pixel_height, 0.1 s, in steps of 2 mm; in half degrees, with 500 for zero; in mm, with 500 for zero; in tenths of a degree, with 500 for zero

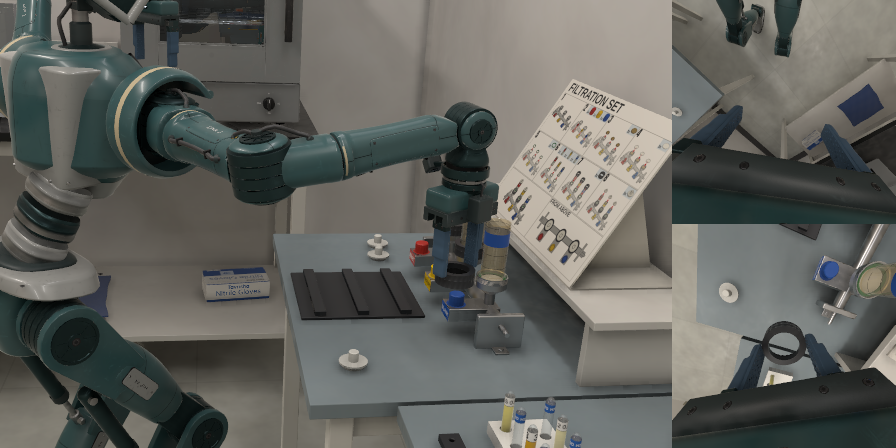R 202 455 1139, 0 100 0, 76 0 65, 58. L -375 271 1789, 0 100 0, -72 0 69, 110. Base. Camera 1391, 2 33 94, 100 -5 0

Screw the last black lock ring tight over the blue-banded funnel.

R468233486499461501498 L155057560 B500500500
